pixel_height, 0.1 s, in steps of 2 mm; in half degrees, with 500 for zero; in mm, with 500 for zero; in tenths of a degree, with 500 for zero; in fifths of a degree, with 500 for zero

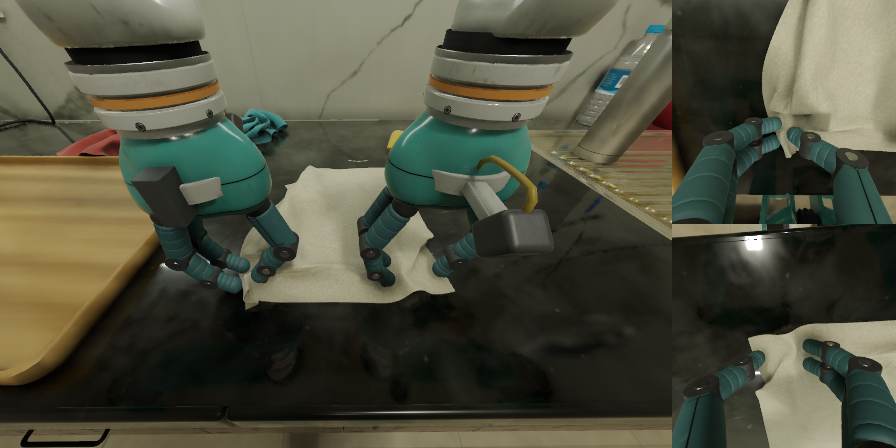R 80 185 142, 0 100 1, -100 0 0, 41, tips 0 -30 145, 12 28 146, -12 28 146. L -89 188 135, 2 100 0, 100 -2 -1, 5, tips 0 12 142, 12 -10 143, -12 -11 144. Base. Head 0 42. Camera 1052, 0 67 74, 100 0 0

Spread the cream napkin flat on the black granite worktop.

R416265432500500499496t500503500i500497500m500497500 L244273431500500500506t500503502i500497502m500498502 B500500500
